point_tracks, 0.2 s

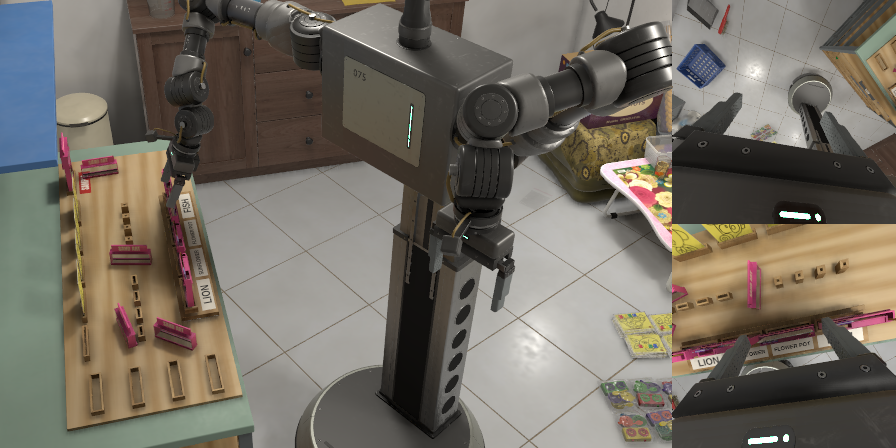R -425 -86 2120, -40 78 49, -27 -61 75, 100. L 199 90 1282, -2 78 62, -70 -46 55, 110. Base. Camera 1439, 2 -78 -62
0: (182.2, 150.2, 2.062)
1: (170.5, 203.0, 2.075)
2: (164.6, 175.6, 2.165)
10: (474.8, 220.5, 1.207)
11: (432.5, 261.4, 1.318)
12: (499.3, 303.2, 1.247)
base: (0.000, 0.000, 0.000)

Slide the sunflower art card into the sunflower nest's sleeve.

0: (173.3, 144.9, 2.065)
1: (161.6, 197.6, 2.079)
2: (156.2, 170.4, 2.168)
10: (474.4, 220.5, 1.207)
11: (432.2, 261.4, 1.317)
12: (499.0, 303.3, 1.246)
